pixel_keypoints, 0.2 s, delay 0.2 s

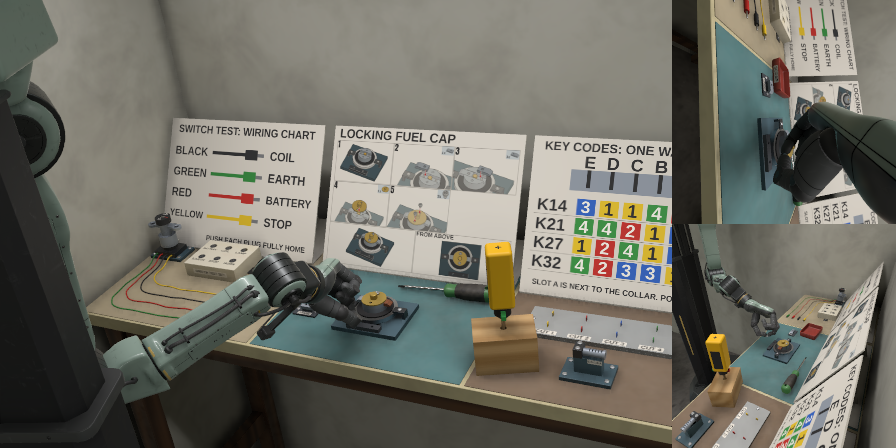R 40 166 1614, 72 54 44, -17 -48 86, 0, tips 22 44 129, 25 66 131, 8 53 85, -13 49 76. Camera 949, -16 -87 -46

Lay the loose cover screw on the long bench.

R466612499523649497520640497t500501499i500498499m500500501r500500500
